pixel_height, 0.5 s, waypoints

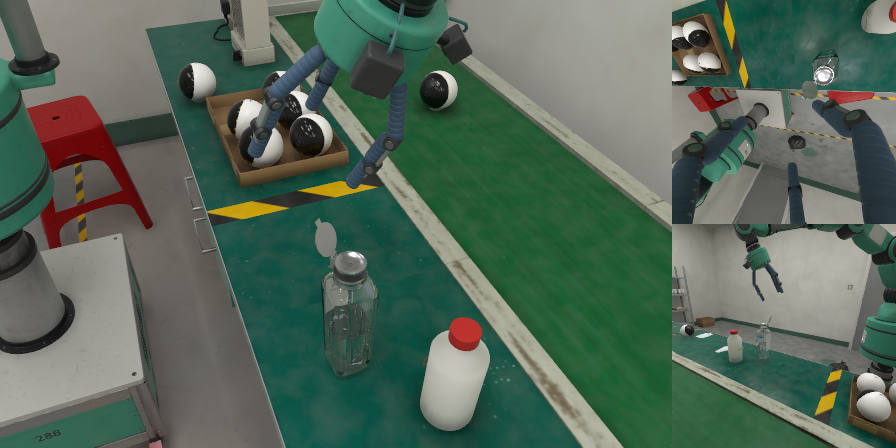R -27 328 507, -39 89 23, 77 45 -44, 110. Camera 689, 1 66 75, 100 -1 0

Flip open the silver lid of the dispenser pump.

done
